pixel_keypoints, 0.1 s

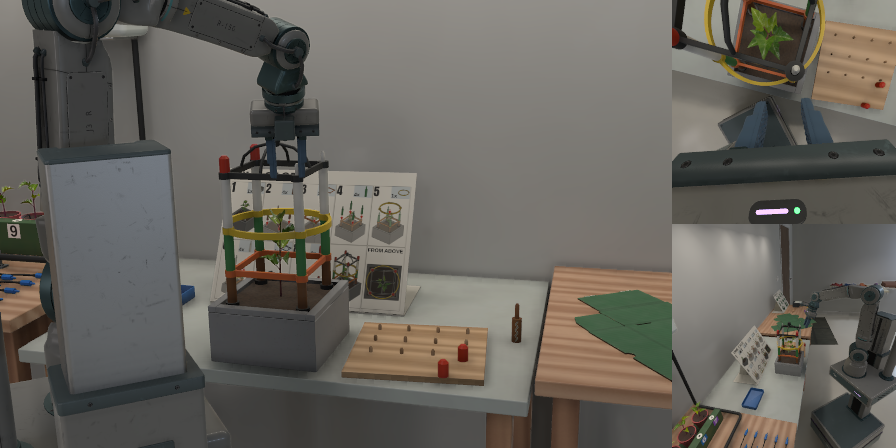R -82 -93 1433, 1 84 55, 100 -3 3, 36. Base. Camera 1367, -3 -97 -24

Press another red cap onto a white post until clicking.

R478354497464453494497452491 B500500500
